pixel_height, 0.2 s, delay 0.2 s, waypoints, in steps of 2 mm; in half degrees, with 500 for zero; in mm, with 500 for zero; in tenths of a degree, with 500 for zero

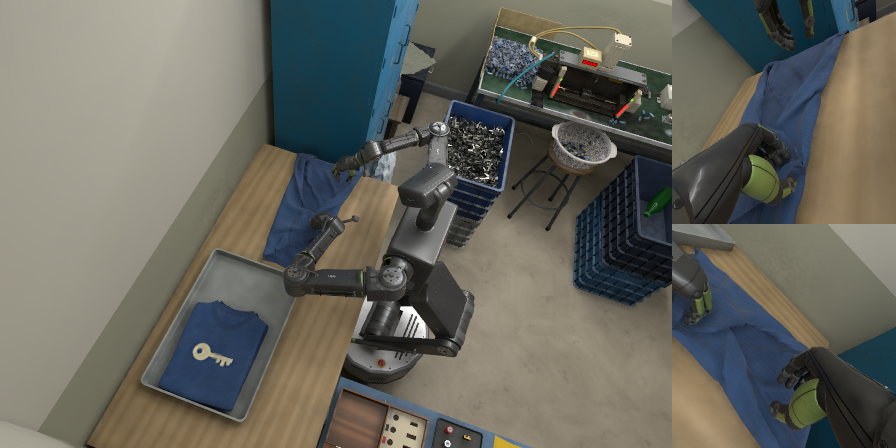R 178 1588 1242, 0 100 0, -99 0 13, 26, tips 15 26 124, 21 67 126, 4 68 126, -13 68 121, -28 70 109. L 102 1663 1022, -1 100 0, 39 0 -92, 22, tips 15 -29 124, 21 -66 125, 4 -65 125, -13 -65 122, -28 -67 109. Base. Camera 2490, 8 84 53, 100 -9 0

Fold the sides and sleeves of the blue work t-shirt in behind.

R342178451500500500499t500500500i500500500m500500500r500500500l500500500 L324229413500500500489t500496500i500504500m500508500r500508500l500508500 B500500500
